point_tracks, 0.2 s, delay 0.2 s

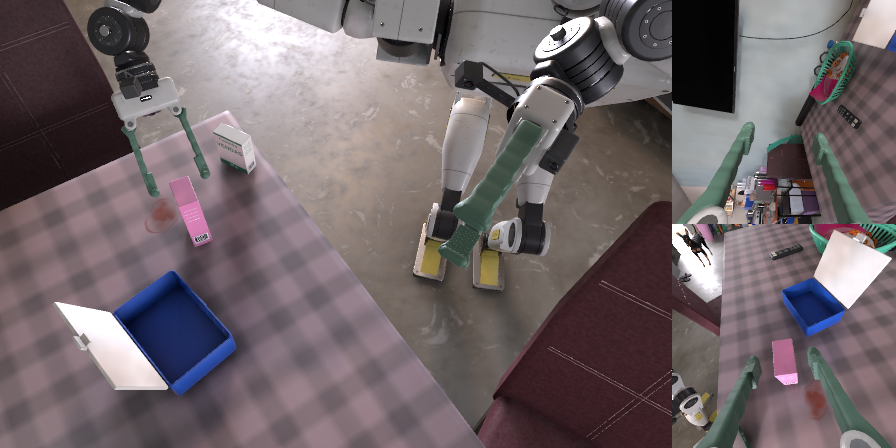R -269 -77 934, 31 92 25, -90 36 -23, 73. L 129 8 542, -58 76 -30, 4 39 92, 90. Camera 880, 0 -55 -84
0: (149.9, 109.7, 0.904)
1: (203.3, 168.6, 0.945)
2: (150.7, 187.3, 0.923)
10: (522.4, 144.3, 0.578)
11: (456.0, 250.2, 0.593)
12: (475.9, 208.5, 0.492)

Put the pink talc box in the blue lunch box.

0: (157.1, 128.3, 0.924)
1: (204.9, 186.8, 0.962)
2: (162.1, 202.3, 0.944)
10: (521.8, 144.4, 0.578)
11: (455.4, 250.3, 0.593)
12: (475.2, 208.7, 0.492)
